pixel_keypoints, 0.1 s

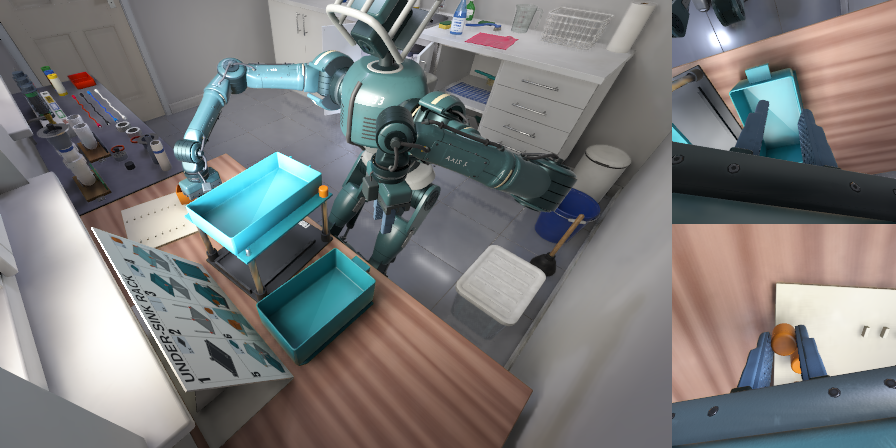R -417 -59 1035, 0 70 71, -66 54 -53, 25. L 98 -7 658, 1 70 72, 27 69 -68, 33. Base. Camera 742, 0 -70 -71

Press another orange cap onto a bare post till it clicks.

R359411470375453471365460478 L552425500 B500500500
